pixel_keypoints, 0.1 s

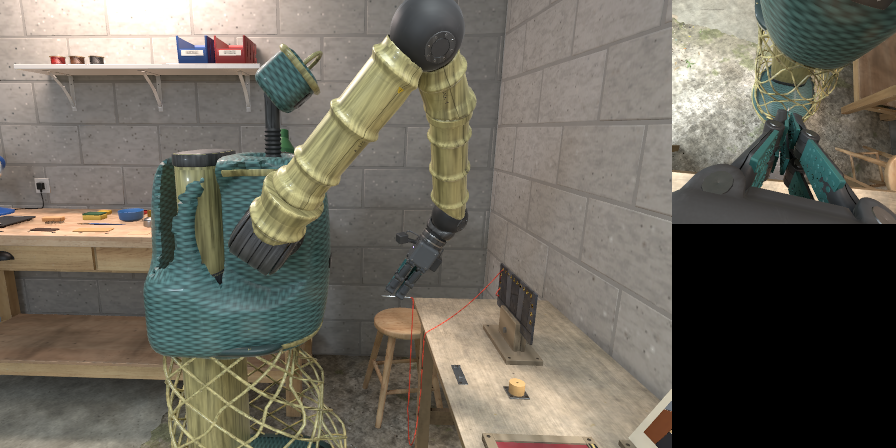R 158 168 1098, -52 81 27, 16 -21 96, 3. Base. Camera 1326, 0 -98 -22

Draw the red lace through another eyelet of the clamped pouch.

R591532541567588534566586527 B500500500
